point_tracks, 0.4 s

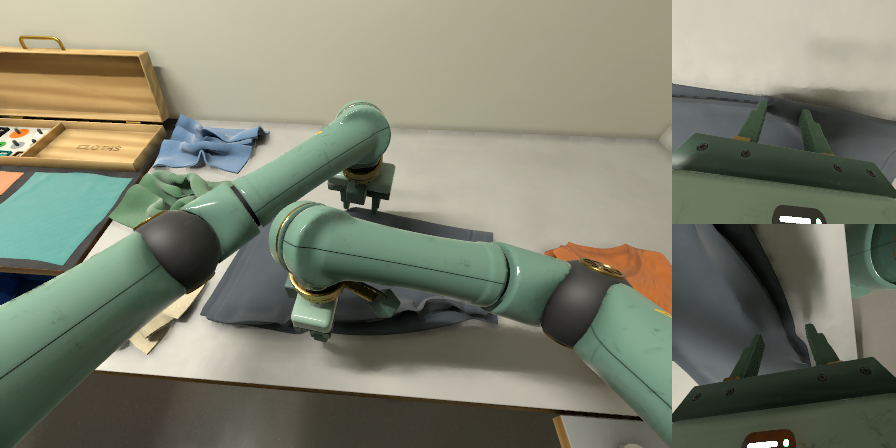R -15 138 494, 3 58 82, -22 80 -56, 58. L 50 -38 645, 7 45 89, 96 20 -17, 46. Base. Head 6 49. Camera 1306, 0 -66 -75
0: (319.8, 278.7, 0.396)
1: (330.7, 289.2, 0.516)
2: (318.9, 337.6, 0.472)
10: (359.9, 167.9, 0.538)
11: (375.9, 207.1, 0.639)
12: (343.9, 201.0, 0.651)
base: (0.000, 0.000, 0.000)
head: (0.098, 0.849)

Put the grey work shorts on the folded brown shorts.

0: (320.0, 281.7, 0.401)
1: (330.7, 292.1, 0.521)
2: (319.3, 338.6, 0.478)
10: (359.7, 171.2, 0.544)
11: (375.6, 209.6, 0.645)
12: (343.9, 203.4, 0.656)
